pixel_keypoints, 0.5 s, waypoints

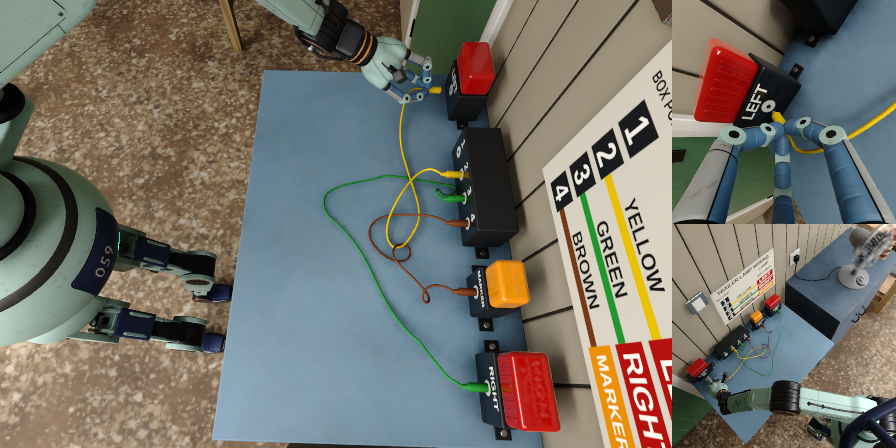R 183 -285 751, 83 24 51, -56 31 76, 2, tips 0 -8 143, 9 3 144, -9 3 144. Base. Camera 628, 0 -39 -92

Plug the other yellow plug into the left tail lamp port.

R549252488594290497589296490t500502499i492498496m507498496 B500500500
